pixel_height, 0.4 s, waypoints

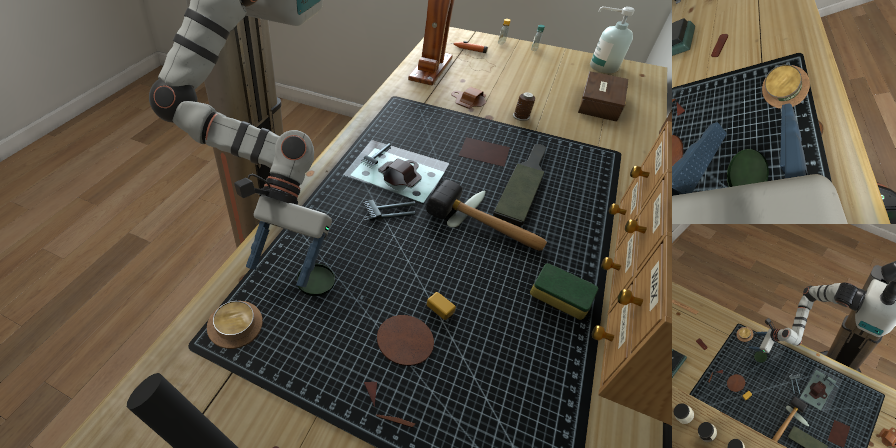R -141 618 517, -32 60 -74, -92 -1 39, 86. Camera 691, 0 71 70, 100 0 0

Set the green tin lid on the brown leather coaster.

R295239071504474499500
